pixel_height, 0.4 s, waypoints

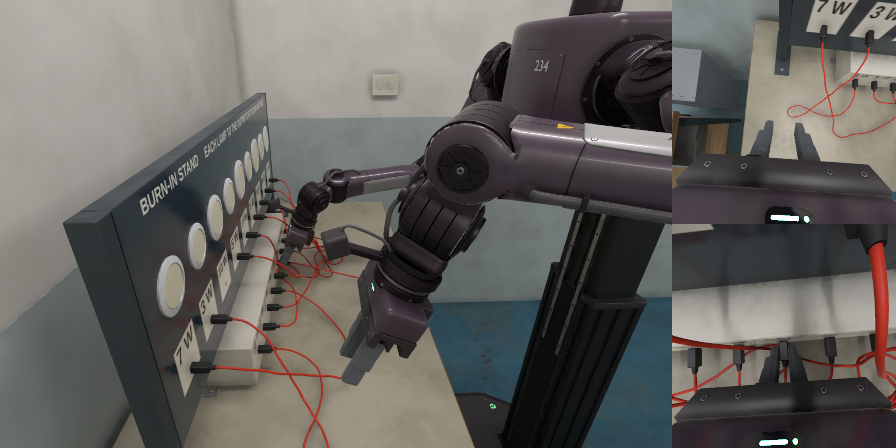R -150 537 883, -44 90 -1, -3 0 100, 12. L 17 339 324, -41 91 -1, -3 0 100, 30. Base. Camera 596, 0 43 90, 100 1 0

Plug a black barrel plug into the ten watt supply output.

R283259059500500501488 L352359258500500500500 B500500500
